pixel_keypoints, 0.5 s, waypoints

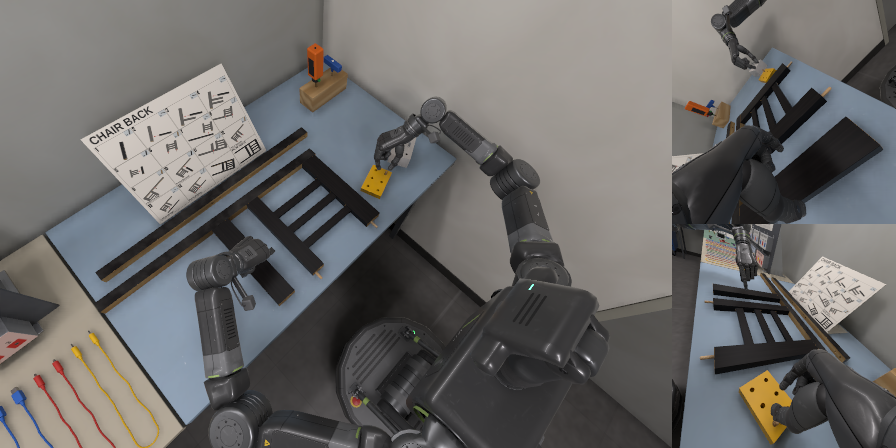R 159 -186 1034, -9 66 74, -99 -1 -12, 11, tips 15 28 125, 15 65 126, 7 43 74, -10 40 66, -22 39 60. L -219 109 894, -19 30 94, -71 62 -34, 51, tips 15 -2 124, 15 -92 125, 6 -44 74, -10 -40 66, -21 -39 60. Base. Camera 930, 7 -42 -90

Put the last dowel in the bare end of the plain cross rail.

R559355514555405507549405509t500500500i501499500m500500500r500500500l500500500 L419543500412567502430545498t500500500i500500500m500500500r500500499l500500500 B500500501
